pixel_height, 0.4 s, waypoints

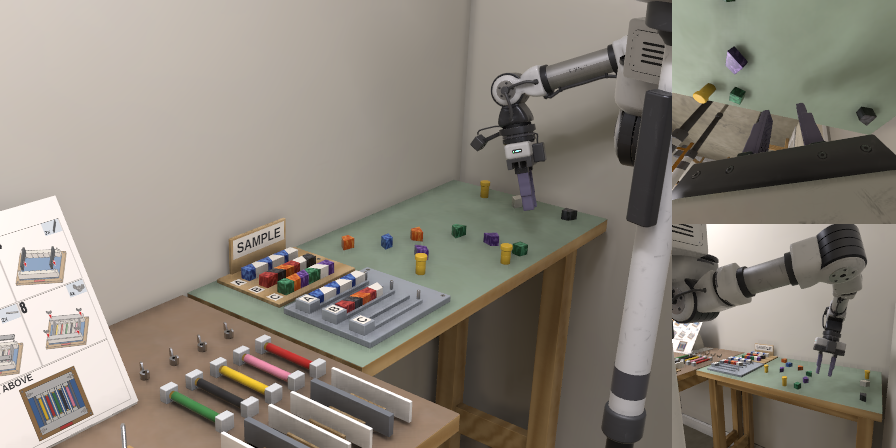R 387 632 1754, 19 94 -28, 31 21 93, 35. Base. Camera 701, 0 36 93, 100 -1 0

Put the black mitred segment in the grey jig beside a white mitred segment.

R566191057513536471500 B500500500
